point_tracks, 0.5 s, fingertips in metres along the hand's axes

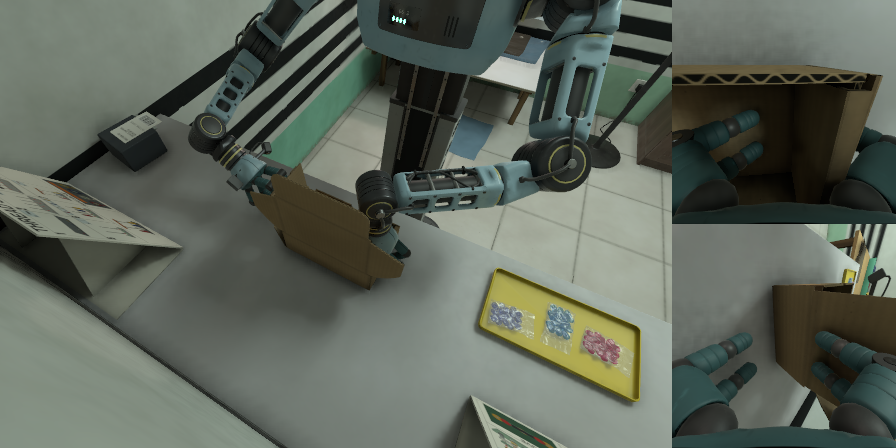R -125 -50 759, 70 66 26, 51 -21 -83, 59, tips 18 -38 120, 19 38 120, -19 38 120, -19 -38 120. L 91 82 732, 10 59 80, 86 36 -37, 44, tips 19 30 114, 19 -30 114, -19 -29 114, -19 30 114. Base. Camera 653, -1 -57 -82
0: (241.9, 165.6, 0.728)
1: (275.6, 206.2, 0.792)
2: (288.2, 197.1, 0.726)
3 thumb: (0.018, -0.038, 0.120)
4 index: (0.019, 0.038, 0.120)
5 middle: (-0.019, 0.038, 0.120)
6 ring: (-0.019, -0.038, 0.120)
10: (375.0, 228.6, 0.636)
11: (388.0, 265.0, 0.720)
12: (362.3, 253.7, 0.744)
13 thumb: (0.019, 0.030, 0.114)
14 index: (0.019, -0.030, 0.114)
15 middle: (-0.019, -0.029, 0.114)
16 ring: (-0.019, 0.030, 0.114)
base: (0.000, 0.000, 0.000)

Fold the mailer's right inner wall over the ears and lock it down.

0: (258.8, 167.6, 0.693)
1: (291.8, 210.0, 0.759)
2: (307.1, 201.4, 0.693)
5 middle: (-0.019, 0.038, 0.119)
10: (374.2, 231.0, 0.642)
11: (388.2, 266.4, 0.726)
12: (362.4, 255.2, 0.751)
13 thumb: (0.018, 0.031, 0.114)
14 index: (0.019, -0.032, 0.115)
15 middle: (-0.019, -0.038, 0.119)
